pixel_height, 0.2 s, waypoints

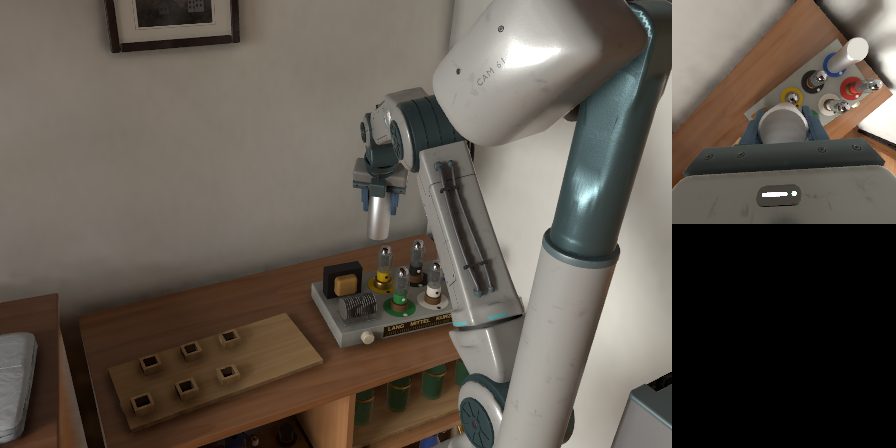R 119 659 1232, 7 94 34, 98 1 -21, 50. Base. Camera 921, 2 50 87, 100 -3 0

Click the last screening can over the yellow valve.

R388206252500509498490 B500500500
